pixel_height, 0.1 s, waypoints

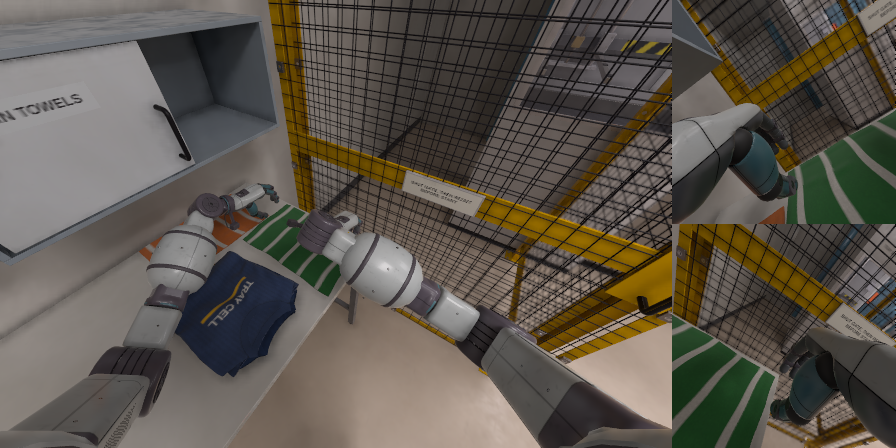R 29 616 517, 10 98 15, 57 -18 80, 50, tips 21 23 153, 30 93 155, 6 93 154. L -264 634 706, 29 86 41, -49 51 -71, 50, tips 21 -23 153, 29 -93 155, 6 -93 155. Base. Head 0 46. Camera 764, 0 72 69, 100 0 0

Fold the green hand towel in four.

R343241138500500500501t501500501i500500500m500500500 L268207121496499503499t500500500i500500500m500500500 B500499500 E499502
